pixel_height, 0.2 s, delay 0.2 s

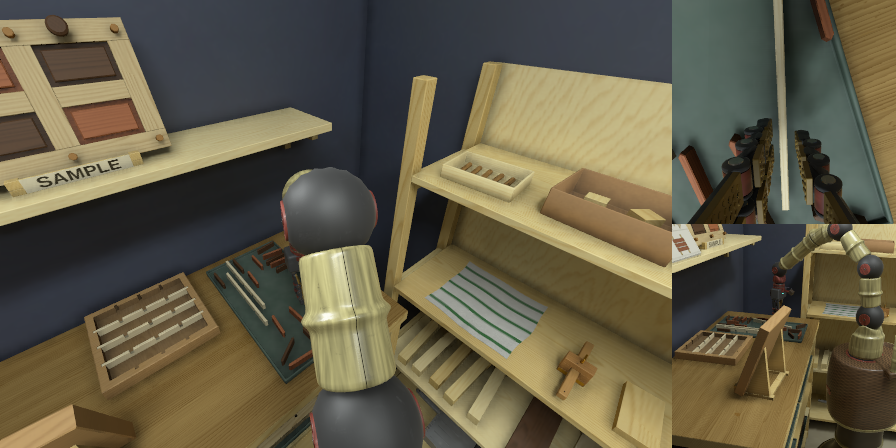R -90 714 627, 0 100 -1, 93 0 38, 20. Base. Camera 771, 0 59 81, 100 0 0

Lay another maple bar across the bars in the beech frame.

R304293048500500500500 B500500500
